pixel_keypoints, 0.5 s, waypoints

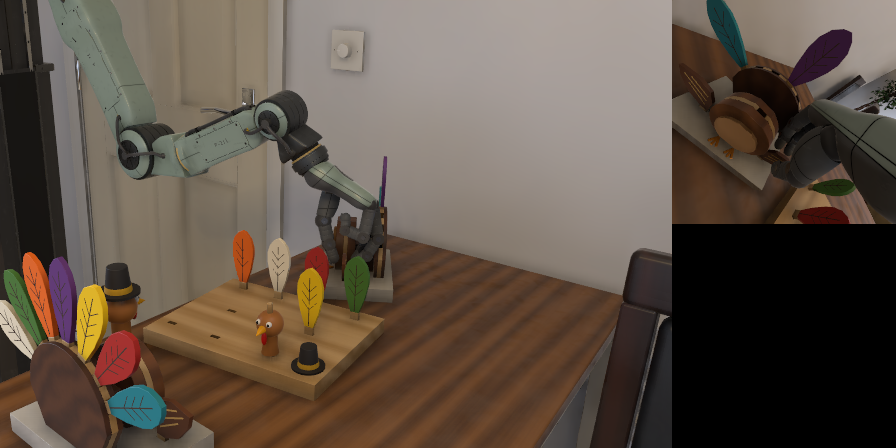R 17 53 1113, -6 99 14, 100 6 2, 20, tips 19 35 149, 31 74 150, 8 74 149, -13 50 73. Camera 477, 4 -95 -32

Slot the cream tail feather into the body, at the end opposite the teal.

R509403490493508486520509488t500498500i500505500m500505500r500498506
